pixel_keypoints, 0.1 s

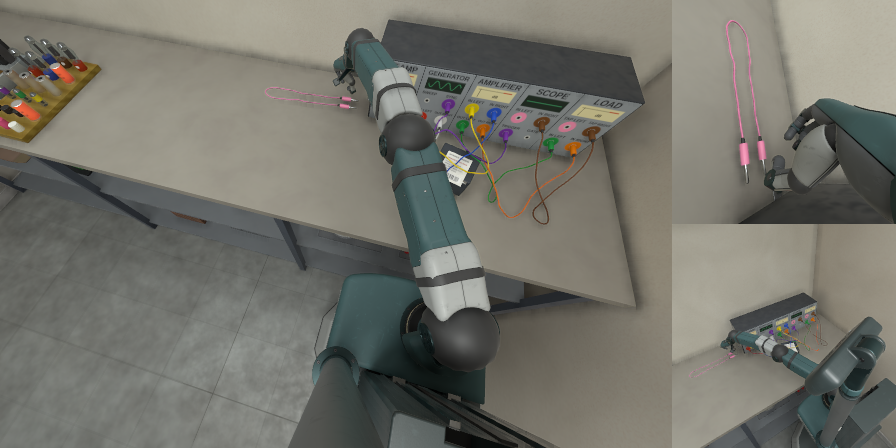R 39 -480 884, 21 29 93, -49 -79 36, 16, tips 17 25 106, 17 69 108, 6 43 74. Base. Camera 1545, 0 -41 -91

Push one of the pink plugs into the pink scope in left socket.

R503256520513308516506295520t500500500i500500500m500500500 B500500500
